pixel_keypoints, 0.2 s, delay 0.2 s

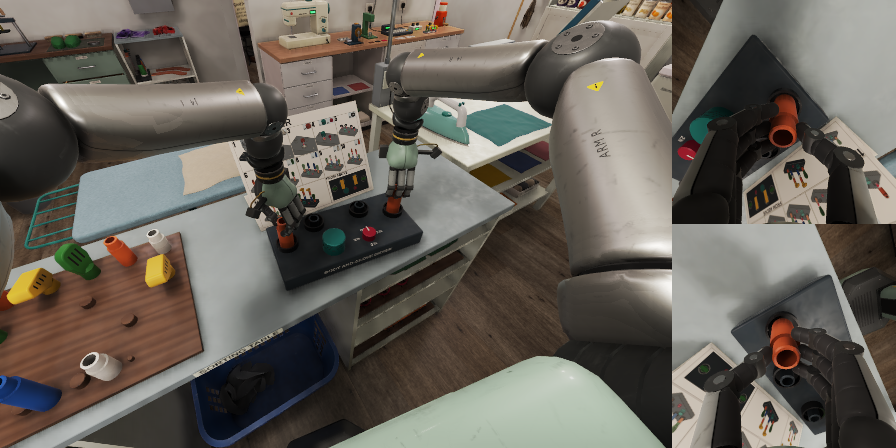R 169 -99 750, 1 73 69, -1 69 -73, 24, tips 0 -20 145, 23 17 146, 0 22 147, -23 16 146. L -132 -2 659, 2 67 74, -91 -30 29, 24, tips 0 21 145, 23 -15 146, 0 -21 146, -23 -15 145. Base. Camera 1477, 0 -69 -73

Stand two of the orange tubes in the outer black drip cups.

R565388502557438506560455497t500499500i500501500m500501501r500500500 L438441503438493504456502500t500501500i500500500m500499500r500500500 B500500500
